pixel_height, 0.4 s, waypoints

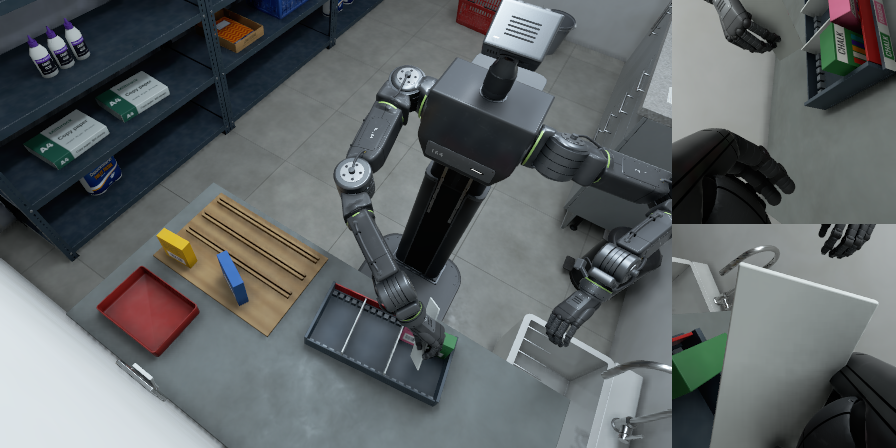R 268 954 305, -3 96 -28, 97 -4 -24, 0, tips 9 31 104, 18 42 104, 4 45 106, -11 43 103, -23 41 92. L 587 906 324, 14 86 -48, 95 2 32, 42, tips 12 -11 105, 18 -65 105, 3 -66 106, -10 -67 102, -23 -66 91. Base. Camera 1121, 5 83 56, 100 -6 0

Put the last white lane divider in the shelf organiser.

R409325235492519467499t499512496i499495498m500495498r500499500l500500500 L557333236504499507485t500491499i499509500m500509499r500510500l500507500
